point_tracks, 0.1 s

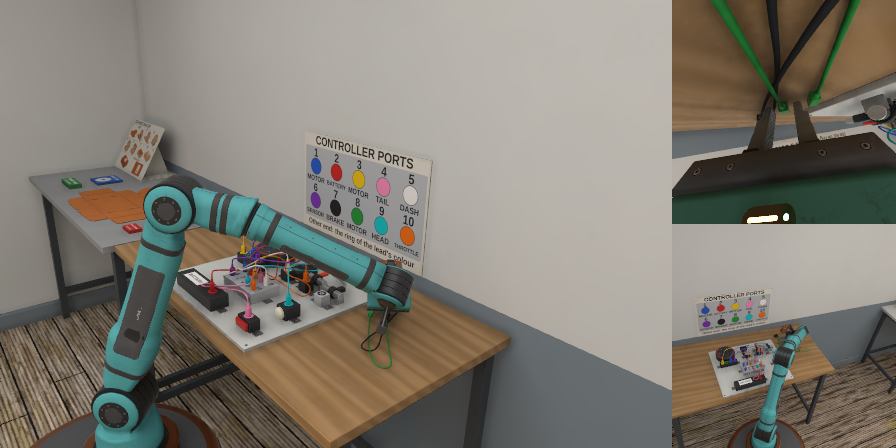R 139 240 1445, 1 40 92, -100 -4 3, 27. Base. Camera 725, 3 -94 -33
0: (388.4, 297.4, 1.335)
1: (393.3, 309.4, 1.444)
2: (376.5, 308.6, 1.446)
base: (0.000, 0.000, 0.000)

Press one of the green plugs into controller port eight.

0: (388.2, 297.9, 1.339)
1: (393.1, 309.9, 1.448)
2: (376.4, 309.1, 1.449)
